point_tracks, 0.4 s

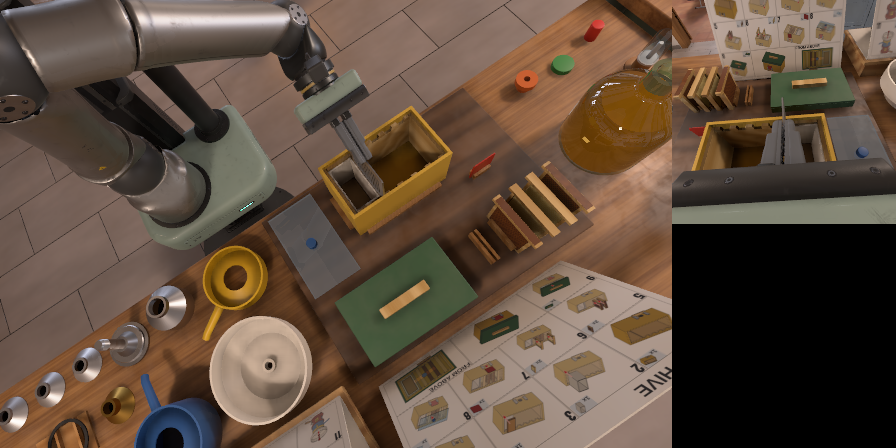R 43 -116 623, 54 80 26, -83 56 -2, 2. Base. Camera 768, -16 -27 -95
0: (321.4, 89.0, 0.591)
1: (366.4, 149.7, 0.623)
2: (355.6, 157.1, 0.623)
base: (0.000, 0.000, 0.000)

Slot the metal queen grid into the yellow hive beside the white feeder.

0: (326.9, 106.3, 0.637)
1: (368.1, 162.4, 0.669)
2: (358.9, 168.7, 0.669)
